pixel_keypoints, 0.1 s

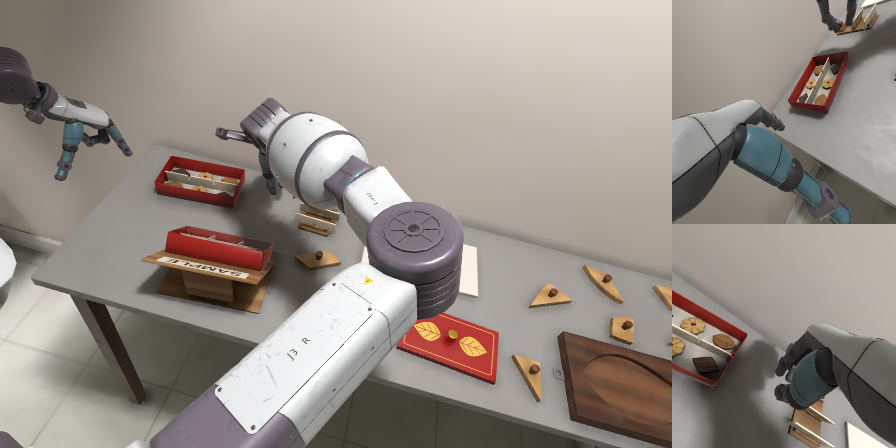R -152 -101 1062, -10 75 65, 20 -63 75, 13, tips 21 41 153, 33 75 155, 9 75 155. L -587 -166 1038, -19 70 68, -69 40 -61, 105, tips 70 38 134, 34 -130 154, 8 -44 91. Base. Camera 802, 14 -68 -72

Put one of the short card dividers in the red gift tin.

R459385494456453495461439499t500500500i500500500m500500500 L251333500236409502284388498t500501499i499500500m500500500 B500500500
